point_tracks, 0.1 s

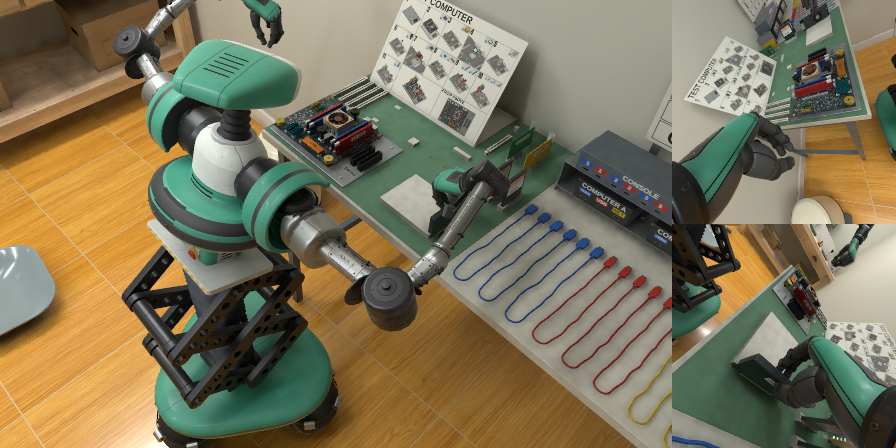R 266 -41 1446, 18 51 84, -66 -57 49, 10, tips 15 33 124, 23 58 126, 6 59 125, -10 40 59, -21 40 53. L -196 -521 1755, 0 67 74, -94 -25 23, 6, tips 15 -37 125, 23 -57 126, 6 -57 125, -10 -40 66, -21 -39 60. Base. Camera 1964, -1 -67 -74
0: (446.5, 176.0, 1.345)
1: (453.0, 209.0, 1.439)
2: (443.4, 201.8, 1.454)
3: (0.015, 0.033, 0.124)
4: (0.023, 0.058, 0.126)
5: (0.006, 0.059, 0.125)
6: (-0.010, 0.040, 0.059)
7: (-0.021, 0.040, 0.053)
10: (262.8, 0.7, 1.666)
11: (262.3, 39.4, 1.758)
12: (270.5, 41.1, 1.752)
13: (0.015, -0.037, 0.125)
14: (0.023, -0.057, 0.126)
15: (0.006, -0.057, 0.125)
16: (-0.010, -0.040, 0.066)
17: (-0.021, -0.039, 0.060)
base: (0.000, 0.000, 0.000)

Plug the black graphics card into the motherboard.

0: (446.5, 175.9, 1.345)
1: (451.3, 207.6, 1.441)
2: (445.0, 202.9, 1.451)
3: (0.018, 0.058, 0.115)
4: (0.021, 0.045, 0.121)
5: (0.005, 0.048, 0.120)
6: (-0.010, 0.041, 0.057)
7: (-0.022, 0.042, 0.051)
13: (0.015, -0.036, 0.125)
15: (0.006, -0.058, 0.126)
